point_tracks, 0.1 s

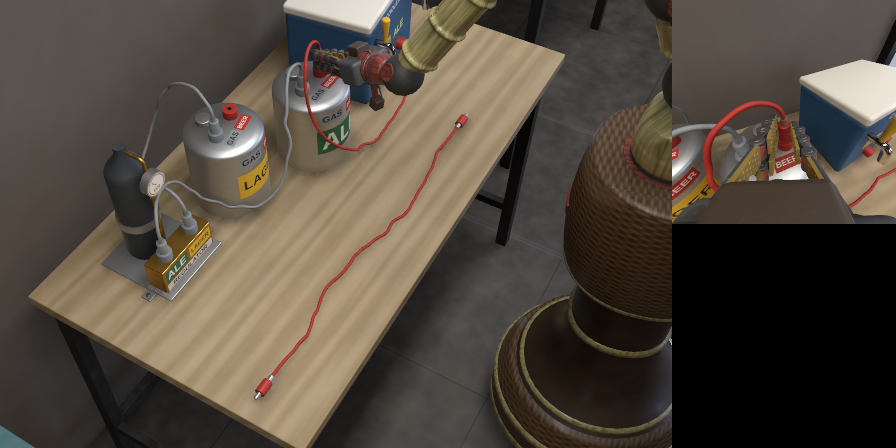R -26 -363 1867, -56 -27 78, 79 -48 40, 19. Base. Camera 1460, -1 -64 -77
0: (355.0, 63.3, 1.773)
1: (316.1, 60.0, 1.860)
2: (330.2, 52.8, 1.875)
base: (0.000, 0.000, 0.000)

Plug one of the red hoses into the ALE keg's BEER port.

0: (356.2, 68.2, 1.784)
1: (321.5, 64.5, 1.876)
2: (328.7, 60.8, 1.884)
